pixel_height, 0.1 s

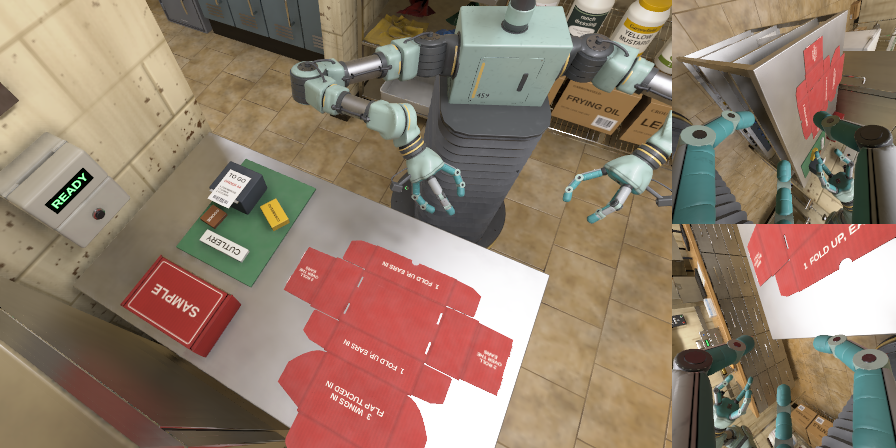R 217 817 497, 52 65 -56, 6 63 78, 76, tips 0 -46 146, 40 23 146, -40 23 146. L 536 815 462, -64 65 -42, -13 -63 -77, 76, tips 0 46 147, 40 -23 147, -40 -23 147. Base. Camera 985, -6 88 48, 100 7 0

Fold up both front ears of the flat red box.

R446202168500500500501t500500500i500500500m500500500 L584209170500500500501t500500500i500500500m500500500 B502499497
